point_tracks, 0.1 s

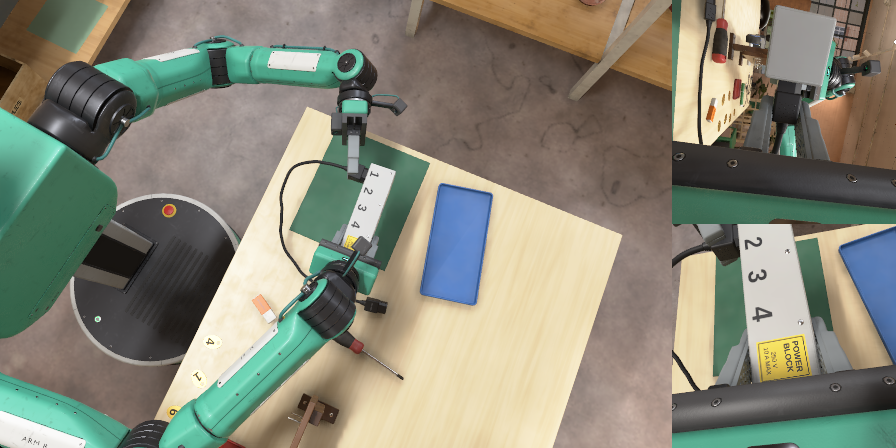R 42 25 981, 27 -51 82, 93 36 -9, 51. L 32 -102 1007, -3 97 -23, -1 -23 -97, 21. Camera 1120, -1 -22 -98
0: (340.5, 274.3, 0.883)
1: (340.0, 229.6, 0.984)
2: (375.3, 243.3, 0.978)
10: (353.5, 111.8, 1.035)
11: (352.1, 166.1, 0.987)
12: (351.8, 173.2, 1.027)

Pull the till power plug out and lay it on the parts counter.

0: (341.1, 275.9, 0.882)
1: (346.6, 232.1, 0.982)
2: (375.6, 245.3, 0.976)
10: (349.0, 111.8, 1.033)
11: (349.9, 168.2, 0.996)
12: (349.5, 171.6, 1.016)
